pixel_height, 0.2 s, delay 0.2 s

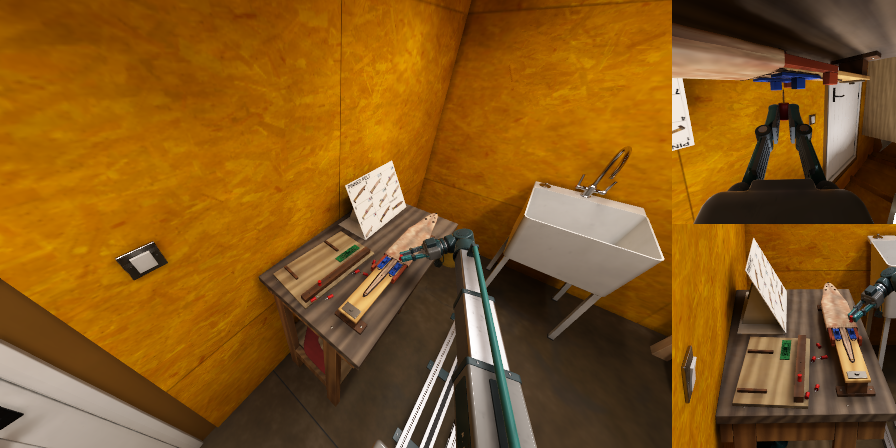R 278 666 633, -92 39 0, -1 0 -100, 11. Base. Camera 788, 0 62 79, 100 0 0

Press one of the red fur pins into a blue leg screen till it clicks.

R403258108500500500489
